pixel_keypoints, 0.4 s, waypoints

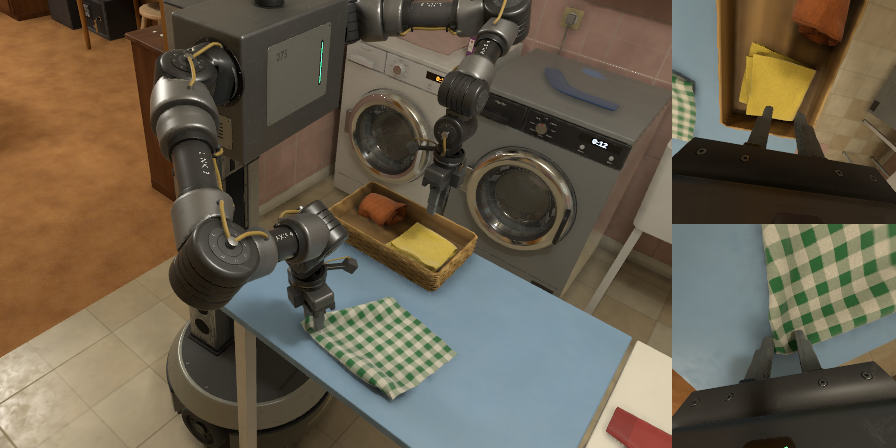R -46 198 1155, 4 74 68, 52 56 -64, 31. L 238 -45 1308, -9 77 63, 63 -44 64, 31. Base. Camera 903, 9 -78 -62

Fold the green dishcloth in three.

R496562467486609470508632473 L609407500
